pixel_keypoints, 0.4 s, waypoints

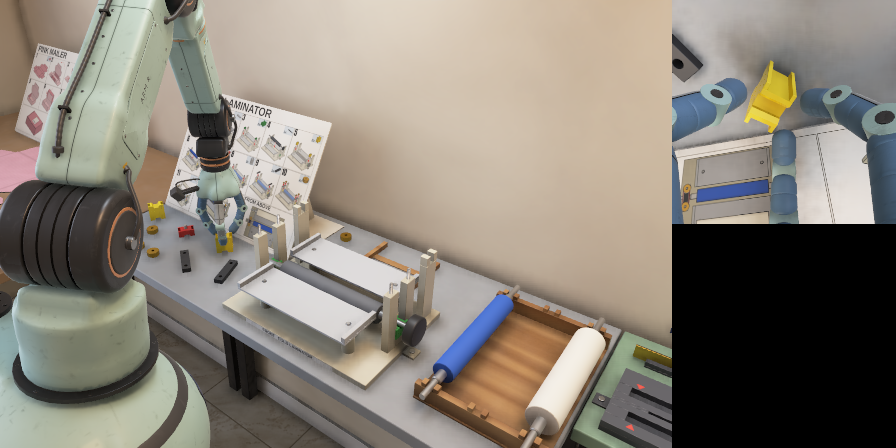R -243 14 1197, 0 87 49, -14 -48 86, 36, tips 0 -36 147, 18 10 147, -18 10 146. Base. Camera 644, 0 -87 -49

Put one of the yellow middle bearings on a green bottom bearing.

R381438503387522506388505501t500503500i498499500m502499500
